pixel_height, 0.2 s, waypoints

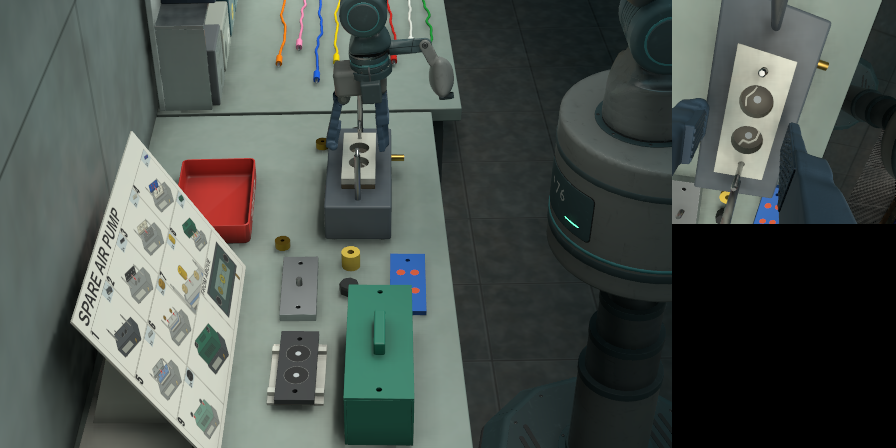R 46 1023 1582, 9 100 0, 99 -9 -4, 68. Camera 1146, -1 60 80, 100 2 0

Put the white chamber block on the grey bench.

R376150102
